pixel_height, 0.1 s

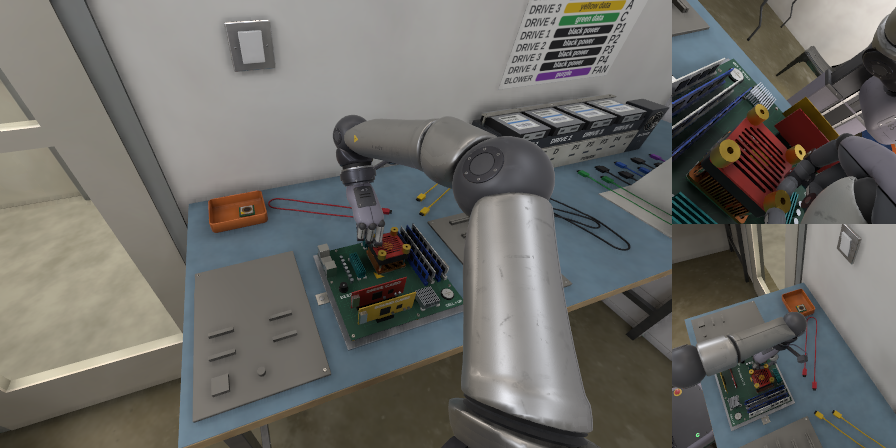R 66 419 416, 1 100 0, 23 0 -97, 4, tips 13 27 90, 15 49 91, 5 37 53, -8 36 48. Base. Head -30 42. Camera 476, 0 67 74, 100 0 0

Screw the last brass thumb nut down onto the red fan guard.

R369239056500569501496t503513493i503487492m500500500r500500500 B500500500 E499500
